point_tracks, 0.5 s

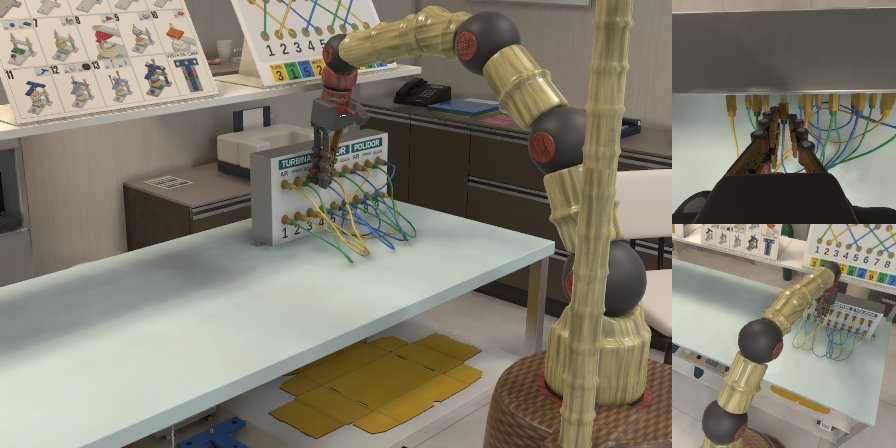R -27 -104 1971, -15 90 42, 68 -22 70, 13. Base. Camera 1467, 0 -95 -30
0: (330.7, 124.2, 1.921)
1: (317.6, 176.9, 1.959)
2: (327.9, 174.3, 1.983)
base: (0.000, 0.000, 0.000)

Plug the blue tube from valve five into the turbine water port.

0: (330.5, 124.8, 1.921)
1: (319.2, 177.0, 1.963)
2: (325.5, 175.4, 1.977)
